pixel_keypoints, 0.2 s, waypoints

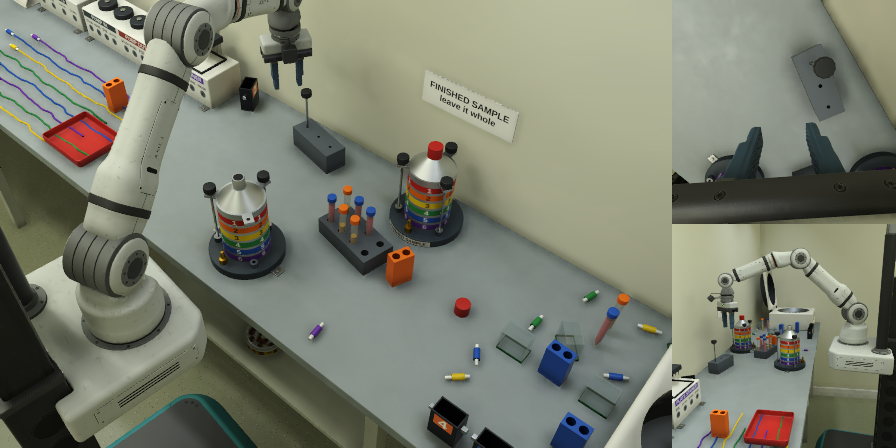R -114 -335 1637, -1 69 72, 96 -20 20, 44. Base. Camera 1203, 0 -69 -72

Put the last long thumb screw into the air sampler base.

R464210535457284529473268538 B500500500
